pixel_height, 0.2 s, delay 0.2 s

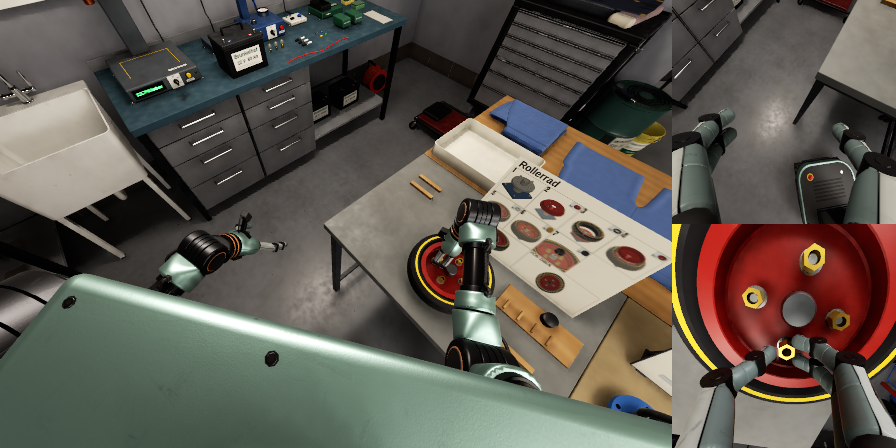R 322 707 306, 0 100 0, -54 0 -84, 16, tips 0 -17 145, 12 16 147, -12 16 146. L -211 646 342, 25 79 56, 92 0 -40, 107, tips 0 63 145, 12 -61 147, -12 -62 147. Base. Camera 797, 0 86 51, 100 0 0

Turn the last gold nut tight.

R440256090500502500493t500505500i500499499m500496500 L264236151500500500499t500500500i500500500m500500500 B500500500
